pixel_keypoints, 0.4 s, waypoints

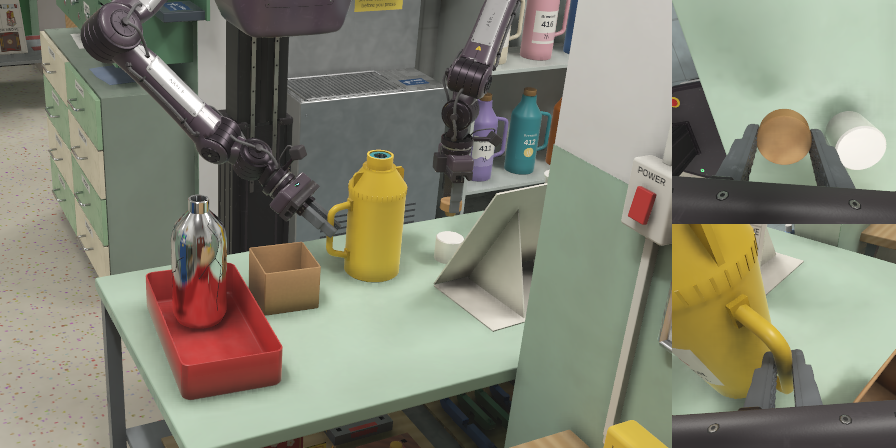R -9 8 1868, 76 65 -1, -35 39 -85, 13. L 251 -48 2072, -5 90 43, 19 43 -88, 46. Base. Camera 924, 5 -90 -43

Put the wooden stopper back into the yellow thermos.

R449446500497502497493507503 L623324478621409481613396476 B500500500
